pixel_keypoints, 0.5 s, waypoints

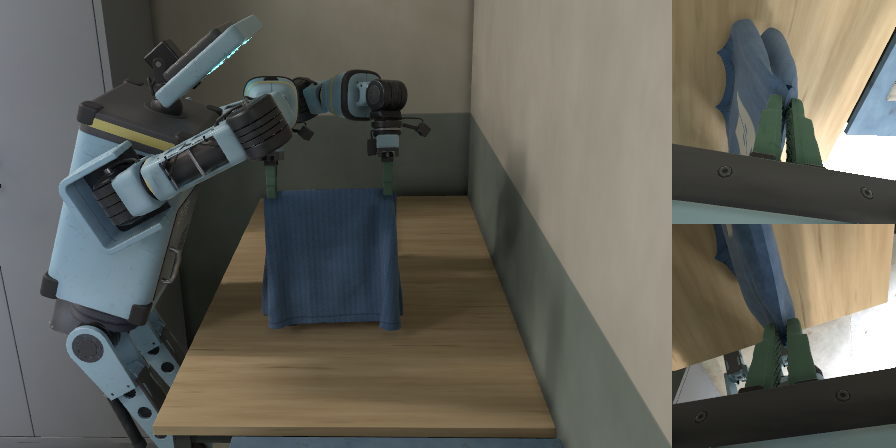R -144 -70 1646, 1 99 10, -4 10 -99, 8. L 116 -76 1633, 2 100 9, -4 9 -99, 6. Base. Camera 831, -3 -94 -34

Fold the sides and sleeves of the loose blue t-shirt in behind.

R434384504437462504436463508 L550378508551459509550458505 B499500500
